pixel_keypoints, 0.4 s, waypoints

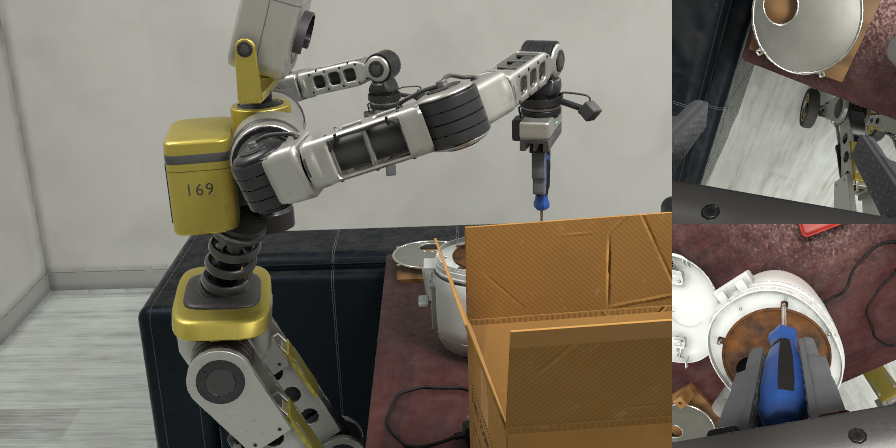R 343 -67 1617, 8 93 35, -38 36 -85, 24. L 112 -134 2094, 7 94 33, 6 33 -94, 110. Base. Camera 817, -7 -94 -33

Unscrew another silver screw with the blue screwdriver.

R706340502701442495708446508 L548325500 B501500500
